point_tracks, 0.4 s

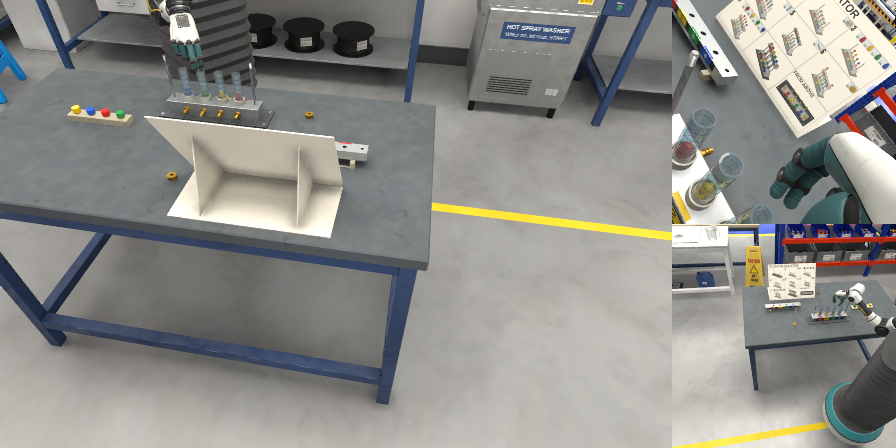R -416 -479 1364, 0 73 69, 32 65 -69, 27, tips 15 26 124, 23 68 125, 6 67 126, -10 40 62, -22 40 56. Base. Camera 1663, 1 -70 -71
0: (187.0, 21.5, 1.282)
1: (195.1, 59.7, 1.380)
2: (196.9, 66.1, 1.348)
3: (0.015, 0.026, 0.124)
4: (0.023, 0.068, 0.125)
5: (0.006, 0.067, 0.126)
6: (-0.010, 0.040, 0.062)
7: (-0.022, 0.040, 0.056)
base: (0.000, 0.000, 0.000)

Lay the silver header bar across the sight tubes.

0: (157.5, 14.0, 1.222)
1: (170.7, 52.8, 1.328)
2: (166.0, 62.4, 1.283)
3: (0.015, 0.017, 0.124)
4: (0.023, 0.076, 0.125)
5: (0.006, 0.076, 0.125)
6: (-0.010, 0.040, 0.065)
7: (-0.022, 0.040, 0.058)
